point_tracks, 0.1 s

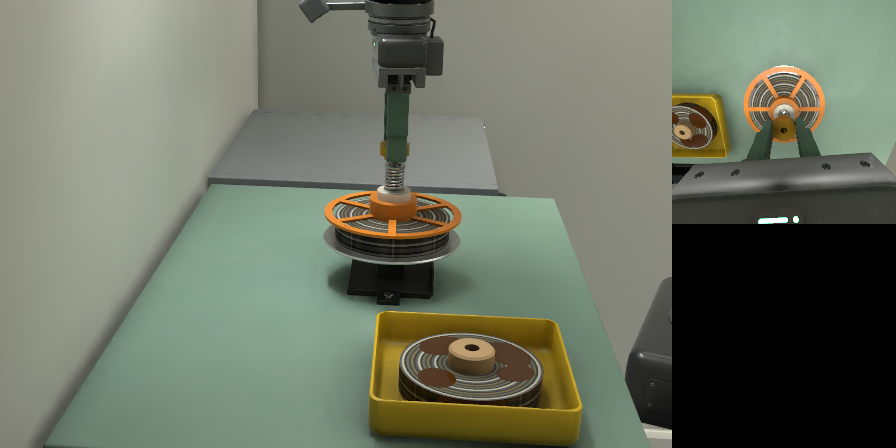R 62 -83 1057, -1 94 34, -2 -34 94, 29. Camera 441, 2 -94 -34
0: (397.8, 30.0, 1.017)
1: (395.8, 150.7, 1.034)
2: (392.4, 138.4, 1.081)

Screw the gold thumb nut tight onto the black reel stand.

0: (398.2, 33.5, 1.018)
1: (396.0, 153.4, 1.038)
2: (392.9, 142.2, 1.079)
